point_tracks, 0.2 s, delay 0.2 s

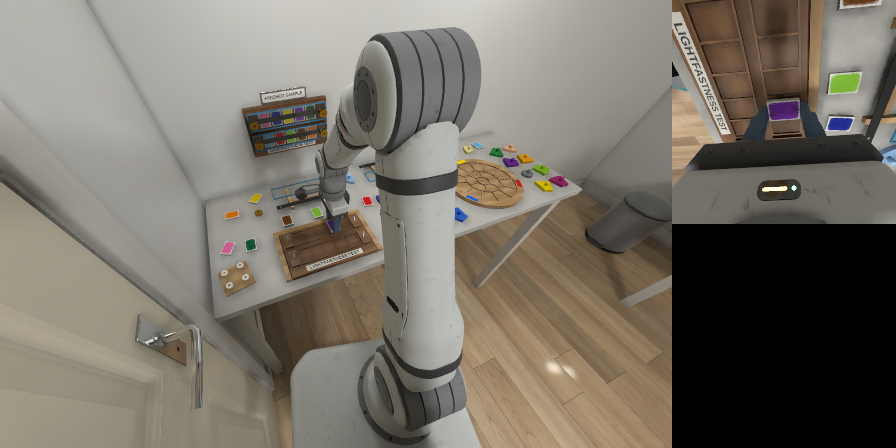R -9 -3 775, 0 65 76, -37 -70 61, 45. Base. Camera 1444, 0 -66 -75
0: (331.8, 193.1, 0.684)
1: (336.2, 229.6, 0.756)
2: (328.5, 214.7, 0.795)
base: (0.000, 0.000, 0.000)

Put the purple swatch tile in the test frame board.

0: (331.7, 195.9, 0.692)
1: (335.7, 231.1, 0.765)
2: (328.8, 217.6, 0.801)
